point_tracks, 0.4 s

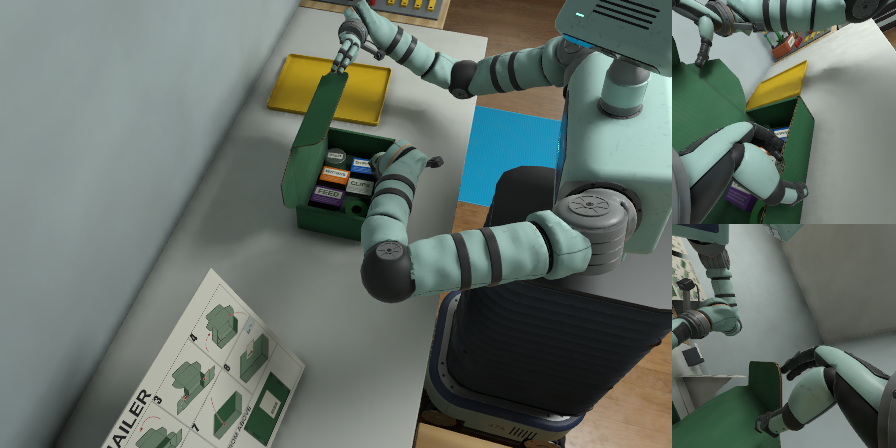R 2 -316 1189, -45 89 -11, 11 -6 -99, 59, tips 12 4 105, 18 75 105, 3 75 105. L 115 -94 1254, 14 52 84, 49 70 -52, 40, tips 13 -13 104, 18 -65 105, 3 -66 105. Base. Camera 1812, 1 -60 -80
0: (360.9, 25.6, 1.202)
1: (333.8, 79.6, 1.229)
2: (338.0, 67.5, 1.150)
3: (0.012, 0.004, 0.105)
4: (0.018, 0.075, 0.105)
5: (0.003, 0.075, 0.105)
10: (382.5, 146.4, 1.153)
11: (393.6, 189.8, 1.238)
12: (379.2, 171.9, 1.270)
13: (0.013, -0.013, 0.104)
14: (0.018, -0.065, 0.105)
15: (0.003, -0.066, 0.105)
base: (0.000, 0.000, 0.000)

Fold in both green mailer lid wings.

0: (366.0, 9.1, 1.245)
1: (345.8, 64.4, 1.267)
2: (342.4, 46.9, 1.190)
3: (0.012, 0.003, 0.105)
5: (0.003, 0.075, 0.106)
10: (382.8, 146.1, 1.154)
11: (393.7, 189.4, 1.239)
12: (379.5, 171.8, 1.270)
13: (0.012, -0.013, 0.104)
14: (0.018, -0.064, 0.105)
15: (0.003, -0.065, 0.105)
